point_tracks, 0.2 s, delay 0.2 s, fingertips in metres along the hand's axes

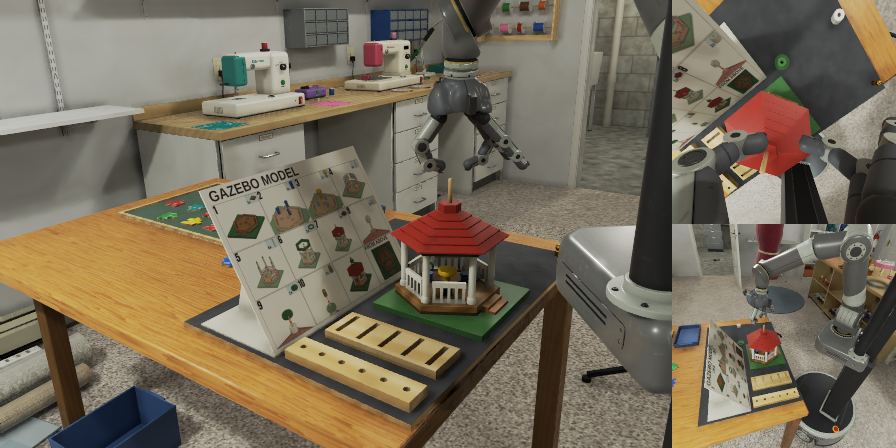R 227 -105 1098, 2 91 42, 98 -10 16, 36, tips 0 -31 158, 30 124 158, 0 29 160, -30 124 158. Base. Camera 527, -4 -94 -33
0: (457.4, 105.8, 1.048)
1: (439.3, 169.3, 1.094)
2: (467.3, 166.9, 1.103)
3 thumb: (0.000, -0.031, 0.158)
4 index: (0.030, 0.124, 0.158)
5 middle: (0.000, 0.029, 0.160)
6 ring: (-0.030, 0.124, 0.158)
base: (0.000, 0.000, 0.000)

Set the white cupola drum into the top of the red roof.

0: (460.0, 126.6, 1.146)
1: (443.4, 183.5, 1.197)
2: (472.0, 183.2, 1.190)
3 thumb: (0.000, -0.032, 0.158)
4 index: (0.030, 0.125, 0.156)
5 middle: (0.000, 0.030, 0.160)
6 ring: (-0.030, 0.125, 0.156)
